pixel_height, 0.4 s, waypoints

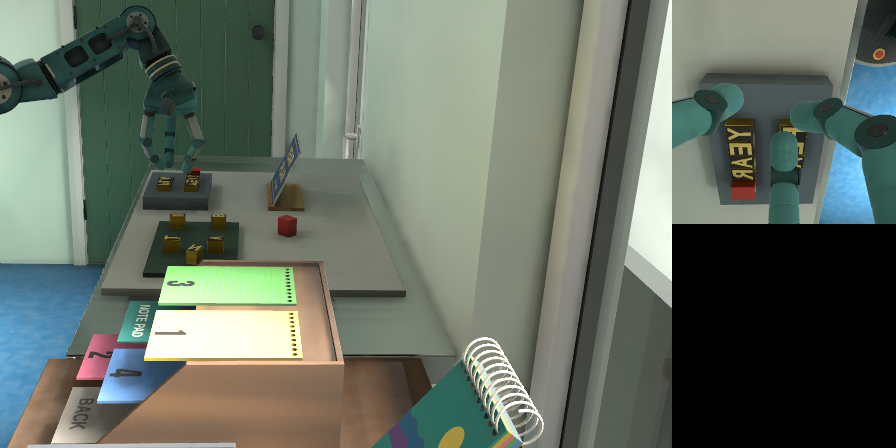R -287 411 1504, -4 100 0, -92 -4 38, 27, tips 0 -38 154, 12 7 152, -12 7 153. Camera 517, 2 33 95, 100 -5 0

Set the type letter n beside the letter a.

R183175112498577502499t500500500i500500500m500500500
